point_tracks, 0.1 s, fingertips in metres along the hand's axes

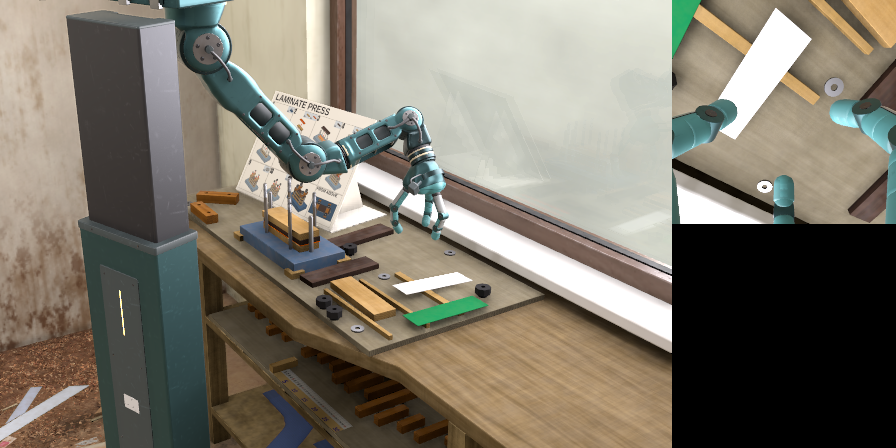R 195 8 2068, -6 94 34, -63 -30 72, 82, tips 0 -50 152, 42 24 152, -43 25 152. Base. Camera 926, 0 -93 -37
0: (423.7, 176.9, 2.027)
1: (434.6, 233.0, 2.031)
2: (403.9, 219.8, 2.104)
3 thumb: (0.000, -0.050, 0.152)
4 index: (0.042, 0.024, 0.152)
5 middle: (-0.043, 0.025, 0.152)
base: (0.000, 0.000, 0.000)

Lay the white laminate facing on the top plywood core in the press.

0: (432.8, 189.7, 2.026)
1: (442.3, 246.2, 2.026)
2: (414.7, 232.1, 2.106)
4 index: (0.042, 0.025, 0.152)
